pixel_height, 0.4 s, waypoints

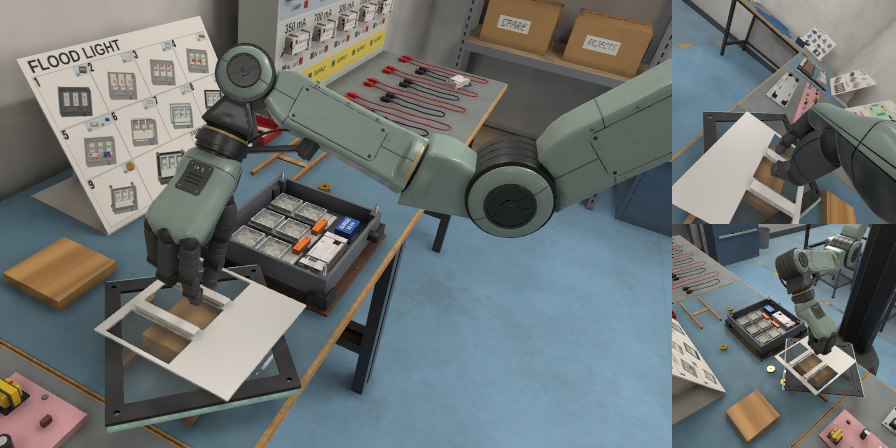R -114 468 517, 0 100 -1, -43 -1 -90, 5, tips 21 39 150, 28 74 152, 8 52 94, -13 49 79. Base. Camera 576, 7 57 82, 99 -13 0

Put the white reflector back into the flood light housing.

R199281108500500500610t498448497i503551496m500565557r500500500 B500500500
